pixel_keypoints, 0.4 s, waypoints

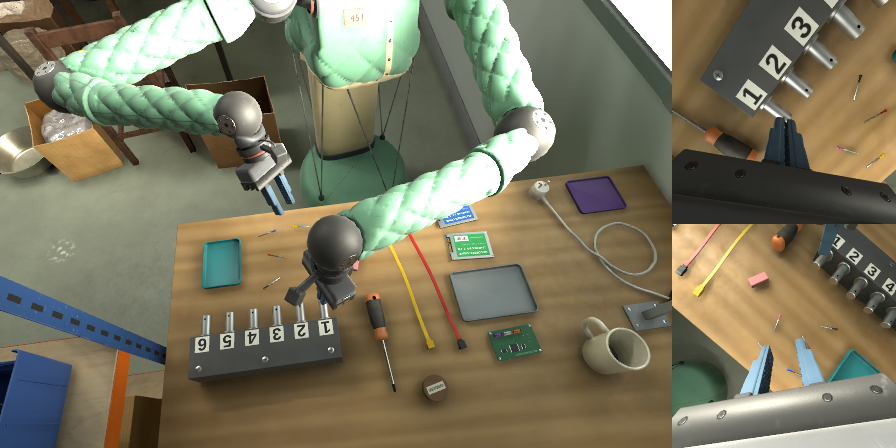R -115 -43 806, 34 78 53, -51 62 -59, 30. L -25 148 749, -11 57 82, -54 -72 43, 2. Camera 815, -3 -48 -88

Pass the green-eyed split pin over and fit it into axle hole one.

R423398501454459501440479501 L493571527485606521490615525
